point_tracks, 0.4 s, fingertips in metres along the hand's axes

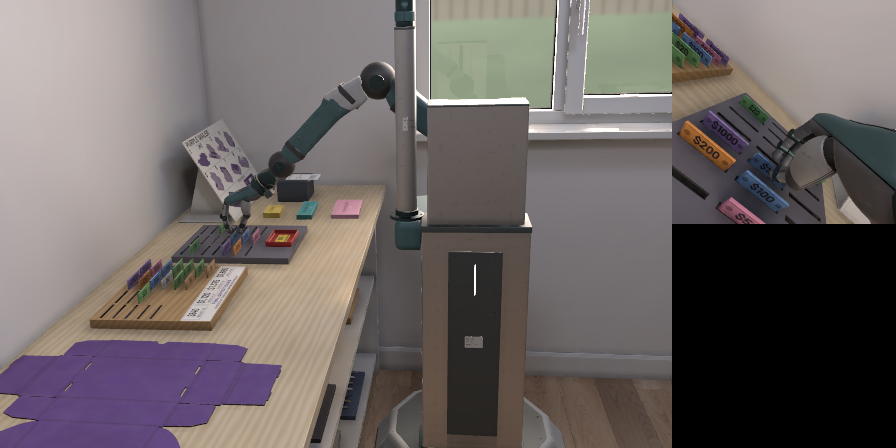R -292 12 2079, -13 93 33, -98 -17 10, 9, tips 15 35 124, 24 59 125, 6 59 125. Base. Camera 698, -4 -95 -31
0: (237.5, 187.7, 2.039)
1: (238.8, 228.1, 2.077)
2: (229.1, 226.3, 2.080)
3 thumb: (0.015, 0.035, 0.124)
4 index: (0.024, 0.059, 0.125)
5 middle: (0.006, 0.059, 0.125)
base: (0.000, 0.000, 0.000)

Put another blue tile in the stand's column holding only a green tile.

0: (238.2, 191.5, 2.042)
1: (239.5, 231.7, 2.080)
2: (229.8, 230.0, 2.083)
5 middle: (0.006, 0.058, 0.126)
